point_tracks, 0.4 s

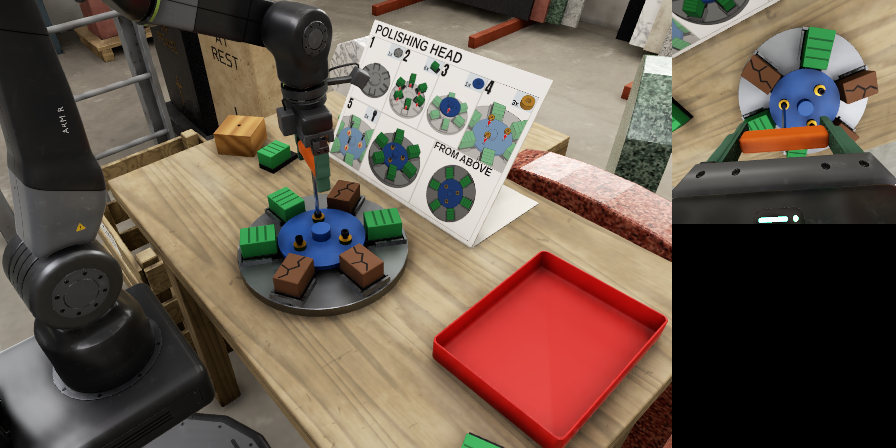R -38 -94 872, 6 77 63, 34 58 -74, 95. Base. Camera 631, -6 -77 -64
0: (305.0, 100.4, 0.796)
1: (301.9, 150.1, 0.914)
2: (323.4, 184.7, 0.829)
base: (0.000, 0.000, 0.000)

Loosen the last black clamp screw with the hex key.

0: (304.3, 94.2, 0.789)
1: (305.2, 145.7, 0.905)
2: (317.9, 178.7, 0.825)
